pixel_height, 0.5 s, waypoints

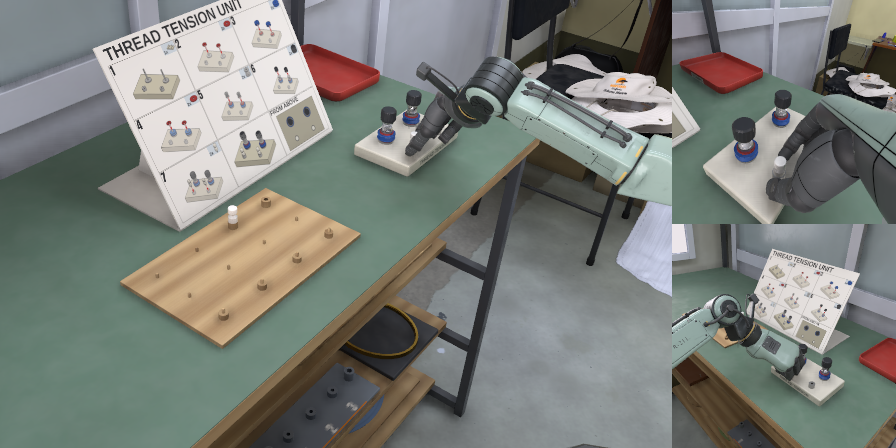R 184 673 1182, -46 87 16, 33 0 94, 13, tips 19 33 149, 21 79 150, 8 52 88, -13 49 79. Camera 721, 3 59 81, 100 -6 0

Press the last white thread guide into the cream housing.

R415131067500500500499t500500500i499500500m500500500r500500501
